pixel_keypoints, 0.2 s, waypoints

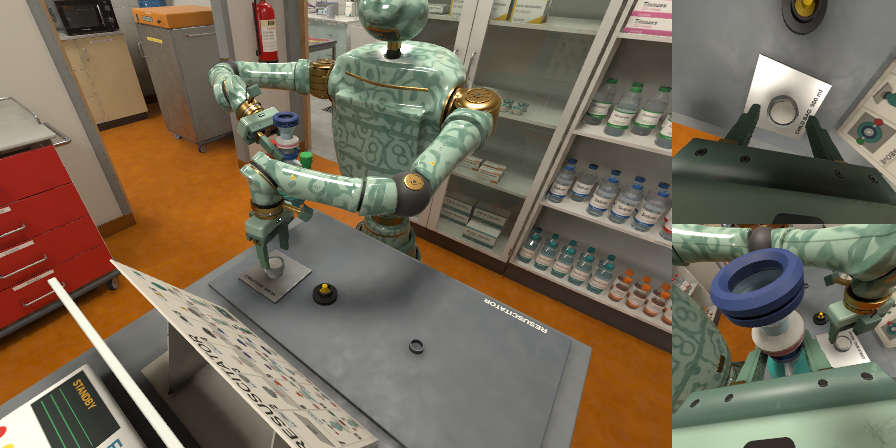R -118 -174 822, 68 73 -10, -60 47 -64, 45. L -143 70 787, -1 80 61, -48 53 -70, 64. Base. Camera 625, 2 -79 -61

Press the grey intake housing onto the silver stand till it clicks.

R419342500459386497442399502 L432483510425560509447530508 B500500500
